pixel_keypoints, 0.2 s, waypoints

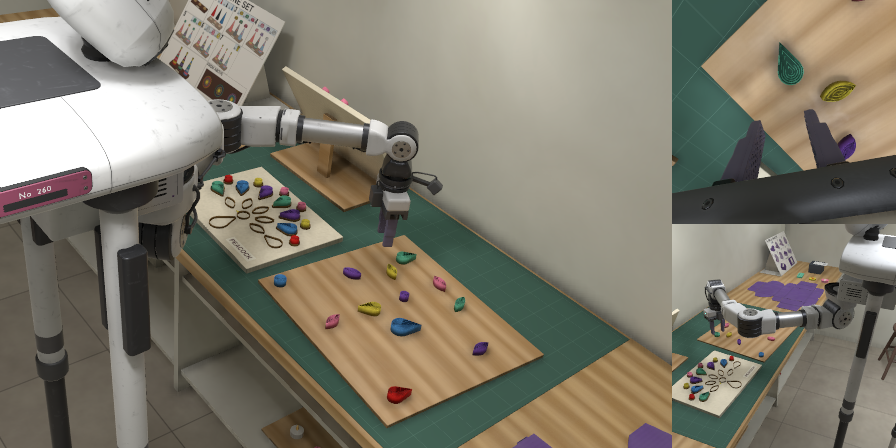R 105 22 1758, -11 83 55, 15 56 -82, 42. Base. Camera 1843, 11 -83 -55

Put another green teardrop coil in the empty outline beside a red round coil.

R572453500558511500567536500 B500500500
